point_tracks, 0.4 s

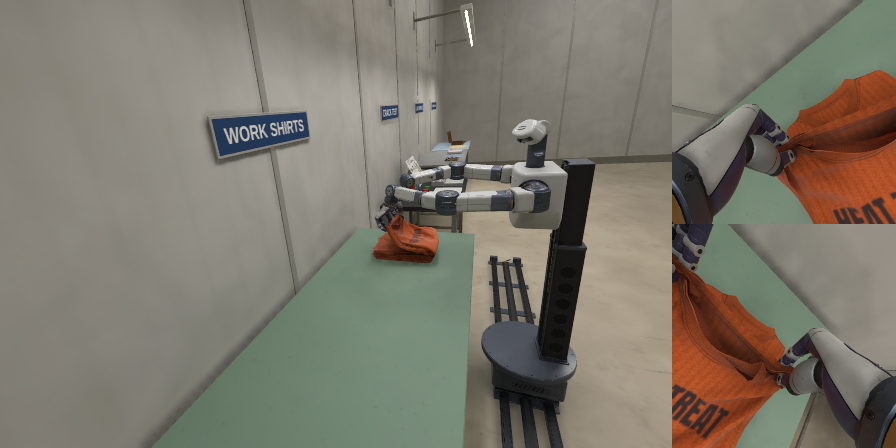R 380 -47 1863, 32 91 25, -90 21 38, 1, tips 12 35 125, 21 49 125, 8 52 127, -13 47 122, -27 49 109. L 279 24 1697, 32 92 24, 88 -19 -44, 1, tips 19 -32 124, 21 -49 125, 3 -46 125, -13 -47 122, -28 -49 109. Base. Camera 795, -11 -94 -33
0: (392.0, 196.9, 1.833)
1: (399.0, 214.9, 1.859)
2: (395.6, 215.7, 1.867)
3: (0.012, 0.035, 0.125)
4: (0.021, 0.049, 0.125)
5: (0.008, 0.052, 0.127)
6: (-0.013, 0.047, 0.122)
7: (-0.027, 0.049, 0.109)
10: (379.2, 207.2, 1.668)
11: (387.1, 226.9, 1.692)
12: (383.5, 227.6, 1.701)
13: (0.019, -0.032, 0.124)
14: (0.021, -0.049, 0.125)
15: (0.003, -0.046, 0.125)
16: (-0.013, -0.047, 0.122)
17: (-0.028, -0.049, 0.109)
base: (0.000, 0.000, 0.000)

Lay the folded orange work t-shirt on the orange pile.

0: (389.5, 199.8, 1.845)
1: (396.0, 217.8, 1.873)
2: (392.8, 218.4, 1.880)
3: (0.020, 0.071, 0.108)
4: (0.019, 0.030, 0.116)
5: (0.005, 0.040, 0.120)
6: (-0.013, 0.048, 0.122)
10: (376.4, 210.0, 1.682)
11: (383.7, 229.8, 1.707)
12: (380.2, 230.3, 1.716)
13: (0.019, -0.062, 0.111)
14: (0.019, -0.030, 0.116)
15: (0.005, -0.037, 0.120)
